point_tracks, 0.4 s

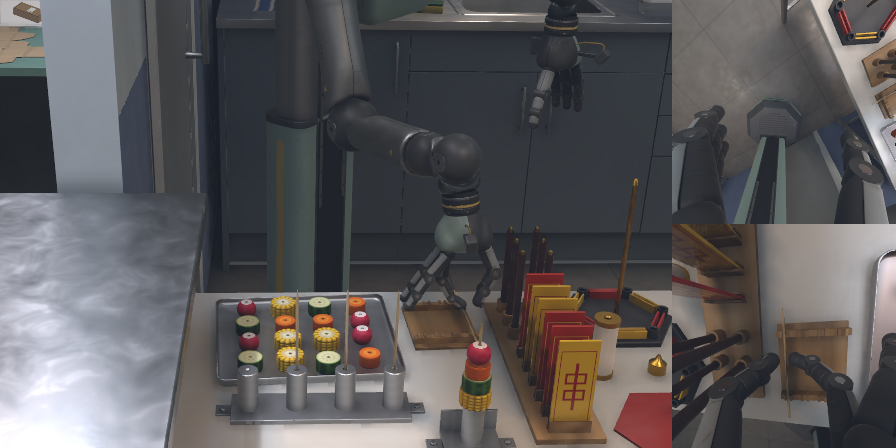R 217 121 1668, 11 96 24, -99 13 -7, 9, tips 0 -14 145, 23 102 129, 0 13 146, -23 103 129. L 403 -212 1918, -2 91 41, -57 32 -75, 126, tips 0 76 145, 23 -74 147, 0 -74 147, -23 -74 147. Base. Camera 855, 2 -91 -41
0: (462.1, 226.4, 1.639)
1: (477.1, 296.2, 1.669)
2: (459.4, 298.7, 1.667)
3: (0.000, -0.014, 0.145)
4: (0.023, 0.102, 0.129)
5: (0.000, 0.013, 0.146)
6: (-0.023, 0.103, 0.129)
10: (557.6, 46.4, 1.869)
11: (533.7, 119.0, 1.863)
12: (566.1, 100.5, 1.973)
13: (0.000, 0.076, 0.145)
14: (0.023, -0.074, 0.147)
15: (0.000, -0.074, 0.147)
16: (-0.023, -0.074, 0.147)
base: (0.000, 0.000, 0.000)

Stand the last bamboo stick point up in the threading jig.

0: (464.2, 239.3, 1.625)
1: (478.4, 303.6, 1.675)
2: (460.4, 306.6, 1.674)
3: (0.000, -0.015, 0.145)
4: (0.023, 0.103, 0.130)
6: (-0.023, 0.102, 0.129)
10: (557.2, 46.4, 1.869)
11: (533.3, 119.0, 1.863)
12: (565.8, 100.5, 1.973)
